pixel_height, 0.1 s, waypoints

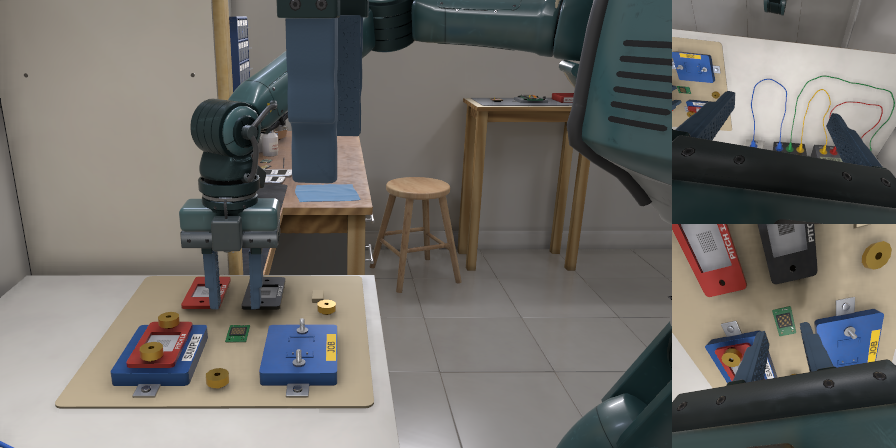R -124 326 679, -1 100 0, 100 1 2, 39. L -2 62 340, 0 100 0, -13 0 -99, 110. Base. Camera 376, 0 32 95, 100 0 0

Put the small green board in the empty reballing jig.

R236320018501500500501 L331132314 B500500500
